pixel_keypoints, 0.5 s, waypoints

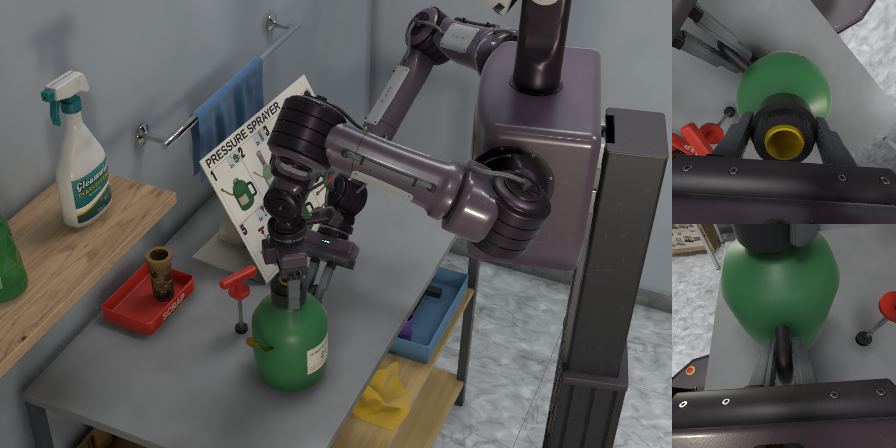R -47 139 2045, -32 94 -14, -90 -26 34, 16. L -85 120 1926, 0 80 60, 24 58 -78, 66. Base. Camera 2220, 1 -80 -60

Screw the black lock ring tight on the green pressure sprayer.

R495519500479607501470604498 L451517500462622497444571503 B500500500
